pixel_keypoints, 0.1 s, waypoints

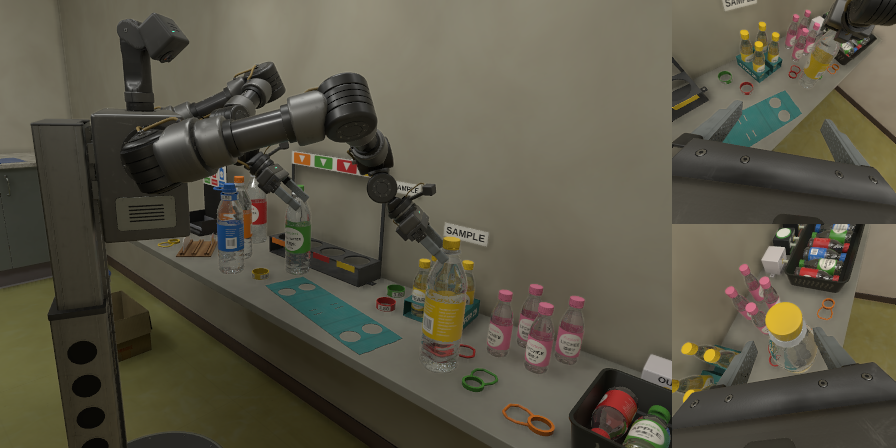R 252 65 1050, 69 72 1, -24 25 -94, 79. L -98 -62 1204, 74 67 7, -12 24 -96, 110. Base. Camera 629, 4 -96 -27

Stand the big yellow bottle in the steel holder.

R571486505607529511602555486 L430420500 B500500500
